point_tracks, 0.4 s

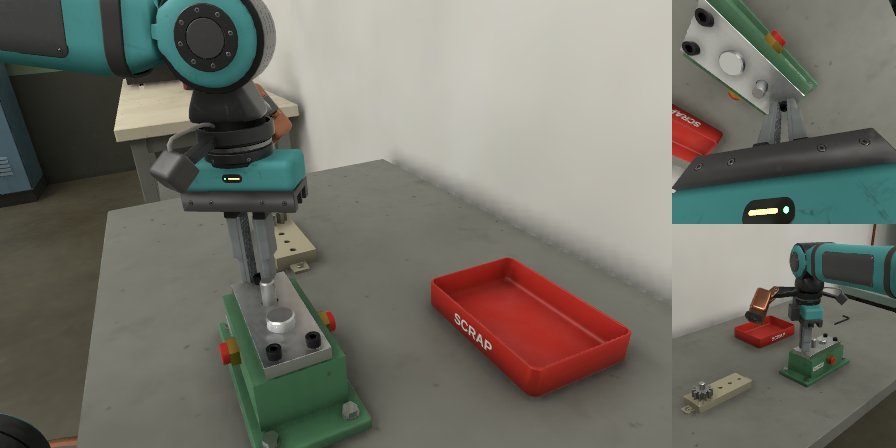R -81 46 471, 7 91 41, -98 -2 20, 11. Camera 323, -7 -91 -42
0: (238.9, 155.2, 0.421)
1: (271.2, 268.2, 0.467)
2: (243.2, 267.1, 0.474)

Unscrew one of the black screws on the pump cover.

0: (240.0, 155.5, 0.421)
1: (264.5, 263.4, 0.478)
2: (250.3, 271.8, 0.464)
